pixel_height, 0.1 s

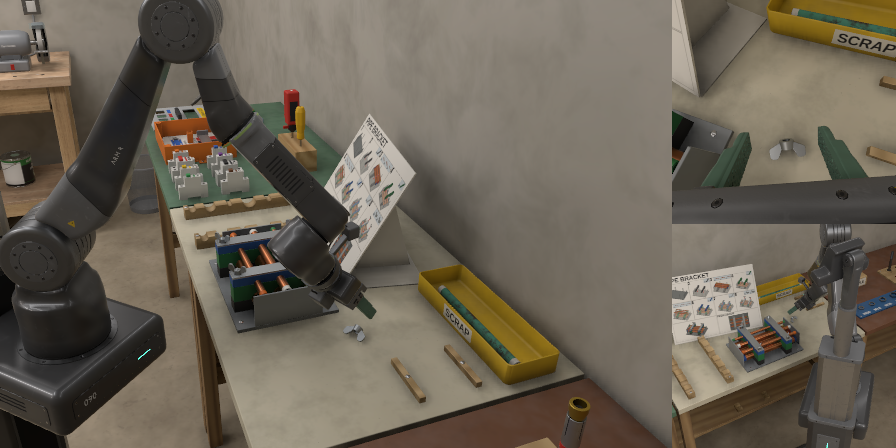R 46 648 965, 45 77 45, 71 0 -70, 66. Base. Camera 724, 1 45 89, 100 -2 0

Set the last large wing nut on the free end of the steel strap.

R353313052504495497500 B500500500
